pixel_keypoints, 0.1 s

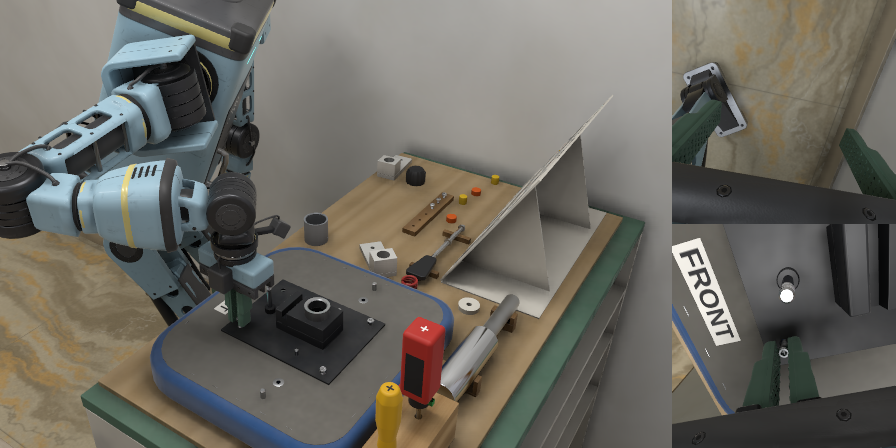R -153 145 1101, -3 83 55, 82 34 -47, 9. L -320 201 2113, -3 79 61, 56 -49 67, 110. Base. Camera 1648, 0 -84 -54

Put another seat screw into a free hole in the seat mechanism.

R399549504399636501408643505 L392552500 B500500500
